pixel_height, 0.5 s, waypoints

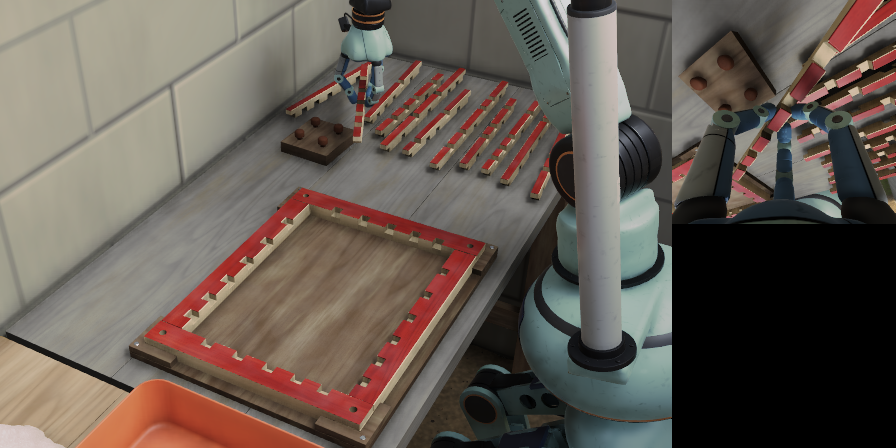R 53 797 1551, -2 100 1, 100 2 -4, 18, tips 0 -19 147, 15 8 146, -13 8 145. Base. Camera 889, 0 58 82, 100 0 0

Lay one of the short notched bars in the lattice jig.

R349150091499449501485t500508497i495493497m500496499 B500500500
